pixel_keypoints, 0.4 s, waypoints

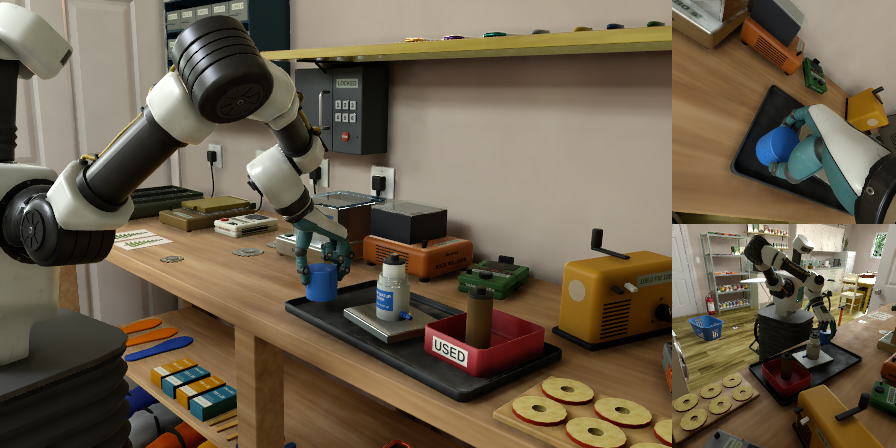R -27 93 1111, -1 98 22, 84 -11 53, 50, tips 15 16 125, 24 81 125, 6 80 125, -10 40 60, -21 40 54. Base. Camera 1307, 1 -98 -22

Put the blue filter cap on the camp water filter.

R497403470481505478510501464t500513498i499493499m500493499r500501497l500501498 B500500500
